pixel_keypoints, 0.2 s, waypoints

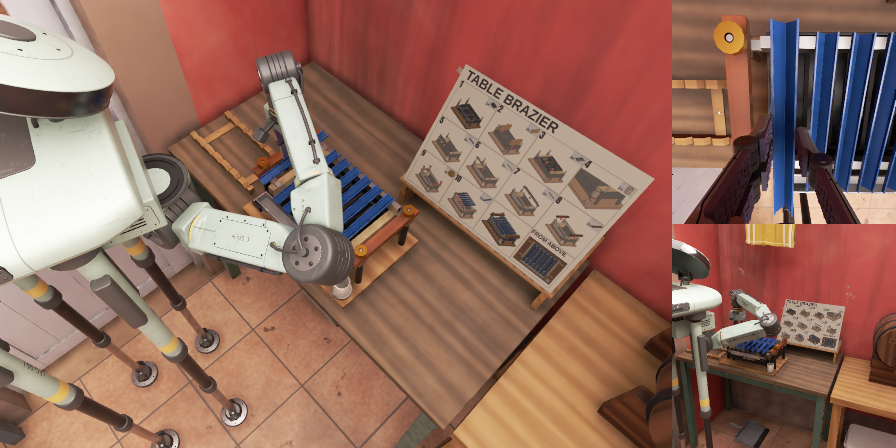R -97 -164 1093, 5 49 87, 69 62 -38, 21. Base. Camera 1022, 0 -54 -84

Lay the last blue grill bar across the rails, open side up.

R453353514455398511464410514 B500500500
